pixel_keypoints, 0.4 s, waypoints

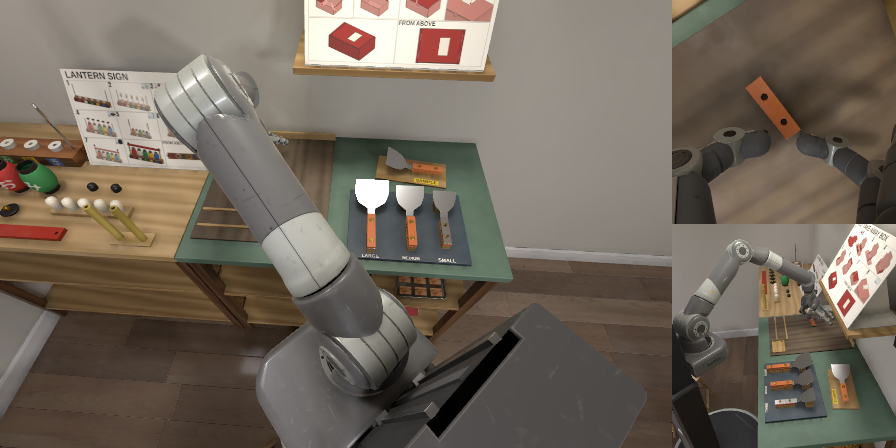R -271 -207 1005, -10 43 90, 60 -69 40, 24, tips 0 -25 158, 30 118 163, 0 22 160, -30 125 157. Base. Head -40 56. Camera 771, 0 -56 -83

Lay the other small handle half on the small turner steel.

R404364512409414502414396511t500499500i500506494m500500500r500500500 B500500500
